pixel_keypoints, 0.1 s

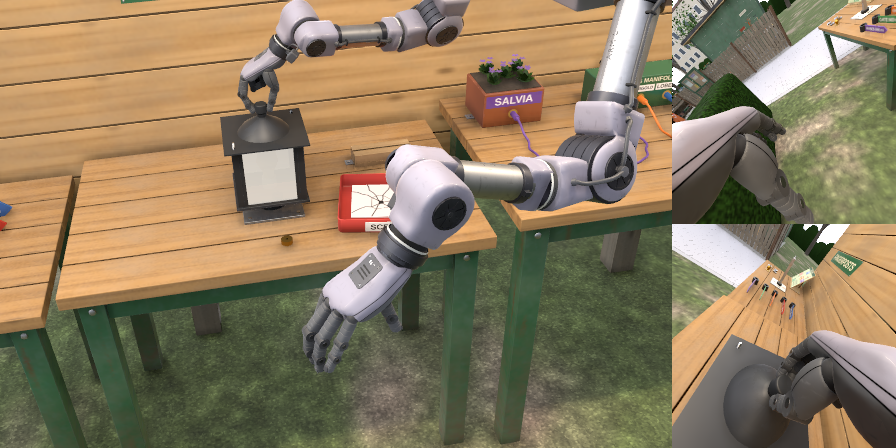R -174 -272 1732, 4 82 57, -100 -1 8, 22, tips 15 27 124, 22 65 125, 5 64 125, -12 42 56, -28 39 51. L 24 148 982, 4 82 57, 93 -24 27, 96, tips 15 12 123, 26 -105 124, 5 -106 125, -16 -106 122, -40 -102 103. Base. Camera 1026, -4 -82 -57

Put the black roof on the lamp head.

R419249499434322499414323500t500500500i500501500m500501500r500500501l500500501 L514559500 B500500500
